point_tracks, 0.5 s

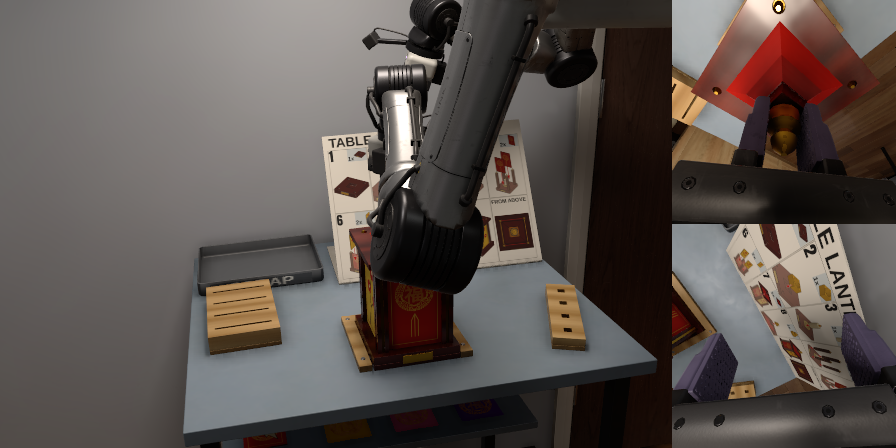R 135 -226 1261, -24 82 51, 12 -50 86, 94. L 103 -31 1022, 6 93 36, 67 23 -71, 27. Base. Camera 593, -6 -93 -36
0: (425.8, 42.4, 1.200)
1: (405.1, 114.2, 1.212)
2: (407.1, 93.5, 1.310)
10: (400.2, 125.6, 0.979)
11: (413.5, 205.8, 1.006)
12: (391.1, 199.4, 1.039)
base: (0.000, 0.000, 0.000)

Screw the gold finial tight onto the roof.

0: (425.8, 42.4, 1.200)
1: (405.2, 114.3, 1.212)
2: (407.2, 93.6, 1.310)
10: (400.8, 125.5, 0.979)
11: (400.8, 204.6, 1.014)
12: (403.8, 200.3, 1.031)
